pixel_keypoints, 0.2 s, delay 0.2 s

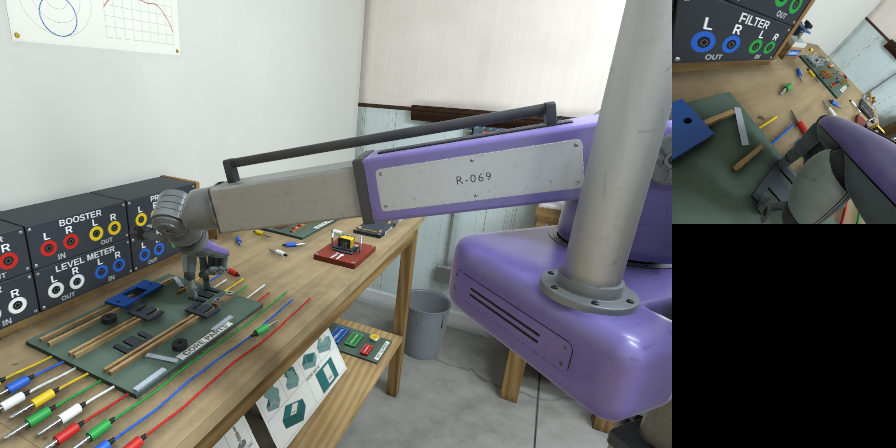R -287 135 930, -5 95 32, 18 -31 93, 20, tips 17 17 122, 15 70 123, 6 34 79, -8 30 71, -17 31 63. Base. Camera 466, 5 -95 -32

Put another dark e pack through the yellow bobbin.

R363514505365597512368588497t498504500i500499500m500500501r500500499l501500500 B500500500
